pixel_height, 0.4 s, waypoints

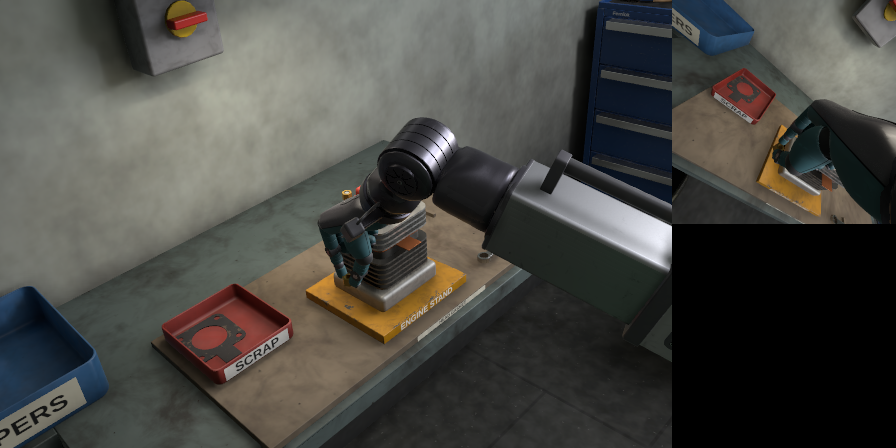R -37 509 704, -2 100 3, -67 -3 74, 0, tips 15 39 123, 16 63 122, 7 33 73, -8 28 65, -17 31 57. Base. Camera 658, -6 52 85, 99 11 0

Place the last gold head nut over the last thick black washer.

R369206218500499500500t501509497i501492499m500499498r499501498l501500502 B500500500
